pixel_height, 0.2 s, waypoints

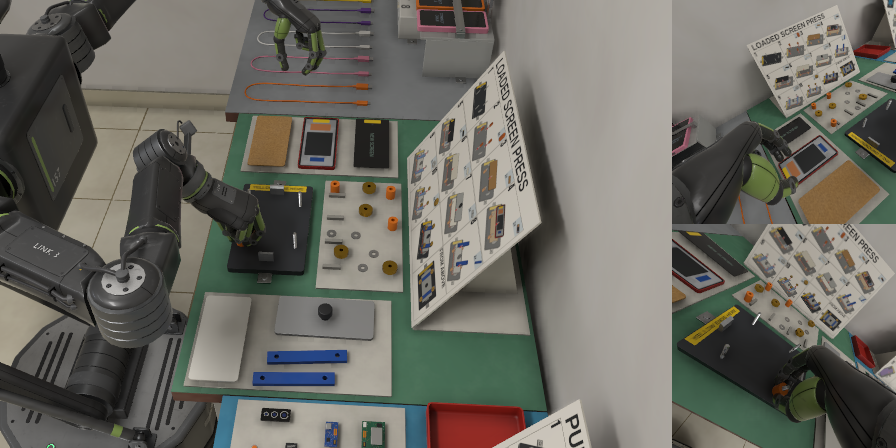R -164 899 821, -1 100 0, 100 1 -6, 9, tips 15 35 124, 24 59 125, 6 59 125, -10 43 56, -22 41 51. L -74 777 1168, -9 95 -32, -97 -1 25, 29, tips 15 -25 124, 23 -68 125, 6 -68 125, -10 -40 67, -22 -39 60. Base. Camera 934, 1 73 69, 100 -1 0

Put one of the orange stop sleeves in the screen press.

R239236031500500500491t500509497i499495499m500496498r500500500l500500500 L295065157500500500499t500500500i500500500m500500500r500500500l500500500 B500500500
